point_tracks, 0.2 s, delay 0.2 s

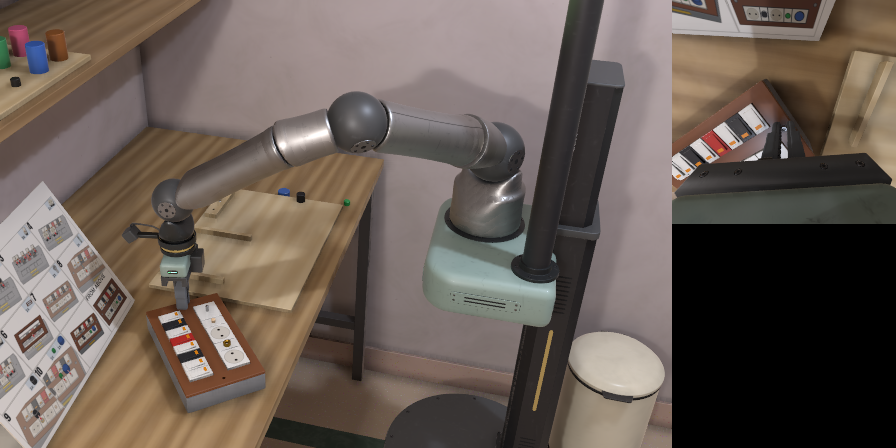R -295 147 1522, -3 85 53, 2 -53 85, 8. Base. Camera 996, 2 -85 -53
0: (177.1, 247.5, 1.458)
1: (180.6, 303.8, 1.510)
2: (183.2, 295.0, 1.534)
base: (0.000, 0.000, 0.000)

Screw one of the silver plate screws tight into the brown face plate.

0: (176.9, 247.9, 1.457)
1: (179.8, 305.8, 1.505)
2: (183.7, 293.8, 1.537)
